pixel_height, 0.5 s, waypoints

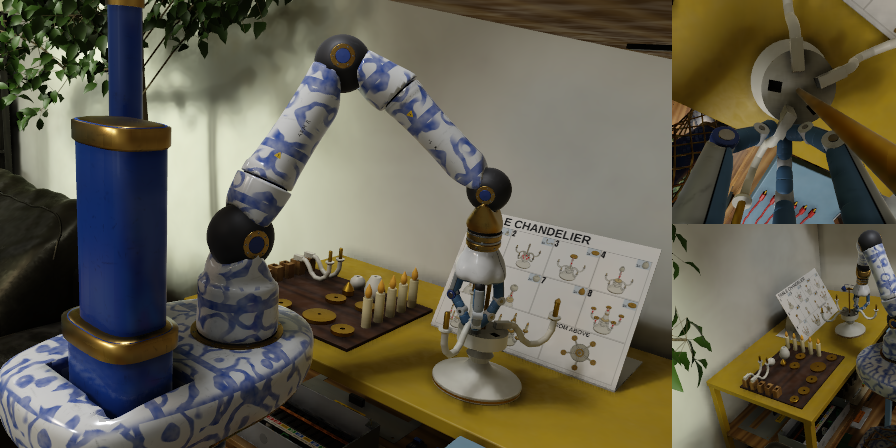R 286 437 1076, 6 99 11, 75 3 -66, 8, tips 0 -17 146, 7 6 143, -8 5 143. Base. Camera 582, 2 25 97, 100 -7 0

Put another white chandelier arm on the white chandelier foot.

R473327132500500500492t500522487i497485494m500489496 B500500500
